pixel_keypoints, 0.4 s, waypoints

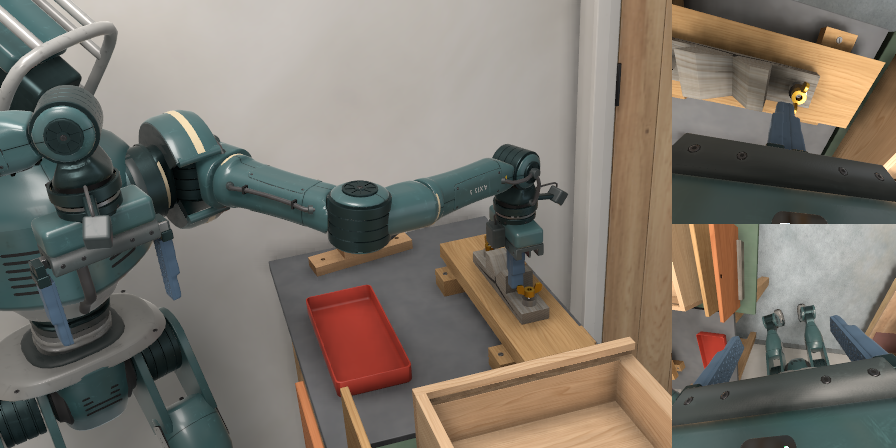R -228 89 853, 11 88 47, -82 35 -46, 110. L 301 93 1355, 11 87 47, 22 44 -87, 0. Base. Camera 882, -11 -88 -47

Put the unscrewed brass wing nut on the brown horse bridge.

R256475500 L684473492690581482678558503 B500500500
